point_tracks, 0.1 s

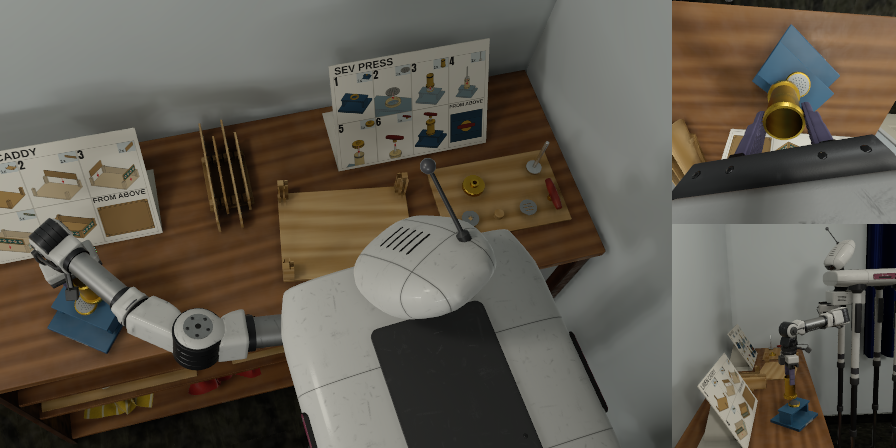R -559 125 1624, -2 43 90, -86 45 -24, 49. Base. Camera 1714, 4 -43 -90
0: (66.7, 258.5, 1.516)
1: (97.7, 272.0, 1.632)
2: (68.7, 286.6, 1.616)
base: (0.000, 0.000, 0.000)

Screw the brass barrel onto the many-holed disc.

0: (65.7, 259.1, 1.516)
1: (93.8, 273.6, 1.632)
2: (69.4, 286.1, 1.617)
